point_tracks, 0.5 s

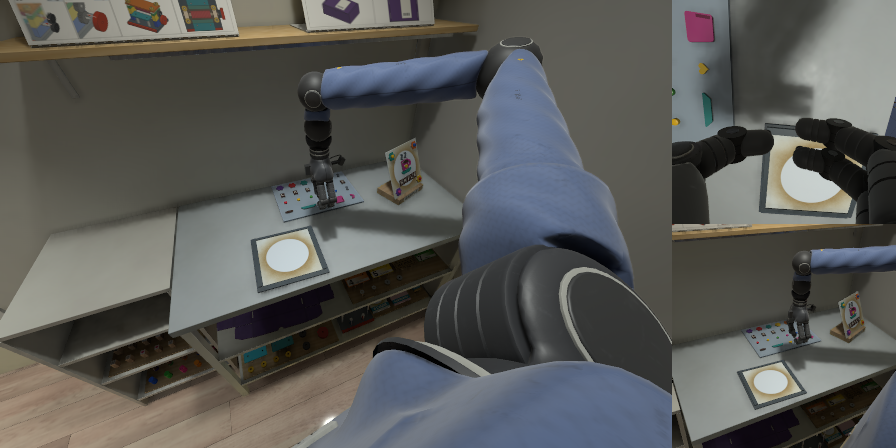R -49 -80 882, 1 73 68, 37 63 -68, 18, tips 0 -21 158, 15 20 160, -15 20 160. Camera 1493, 0 -72 -69
0: (319.6, 170.7, 0.800)
1: (319.5, 197.3, 0.895)
2: (323.1, 203.5, 0.869)
3: (0.000, -0.021, 0.158)
4: (0.015, 0.020, 0.160)
5: (-0.015, 0.020, 0.160)

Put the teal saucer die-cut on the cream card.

0: (317.5, 166.8, 0.823)
1: (317.6, 193.2, 0.917)
2: (321.1, 199.1, 0.891)
